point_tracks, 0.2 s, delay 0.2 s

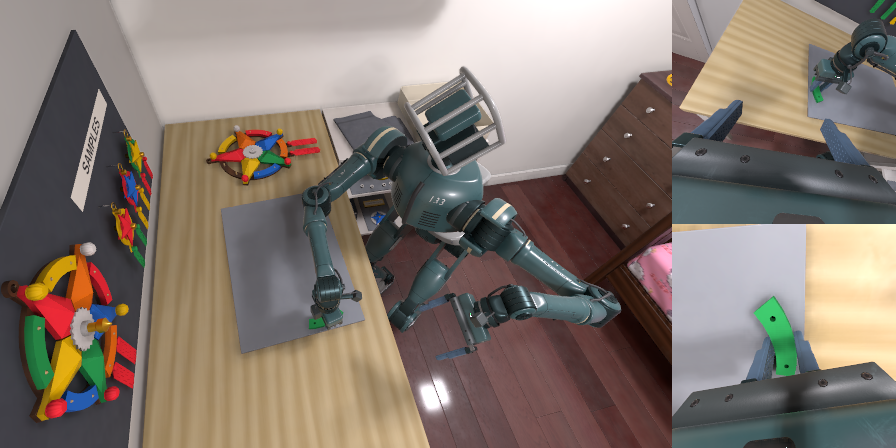R -30 291 1098, -5 59 80, 44 74 -51, 28. L 240 266 893, -79 44 42, -23 -86 46, 110. Base. Camera 1077, 5 -59 -81
0: (326.3, 302.3, 1.001)
1: (321.8, 311.8, 1.110)
2: (328.4, 325.6, 1.085)
10: (478.7, 314.6, 0.842)
11: (423.1, 305.3, 0.923)
12: (441.5, 357.7, 0.863)
base: (0.000, 0.000, 0.000)

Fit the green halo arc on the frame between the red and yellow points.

0: (326.0, 300.9, 0.995)
1: (323.4, 314.4, 1.097)
2: (326.2, 320.2, 1.087)
10: (478.6, 314.6, 0.842)
11: (423.0, 305.3, 0.923)
12: (441.4, 357.7, 0.863)
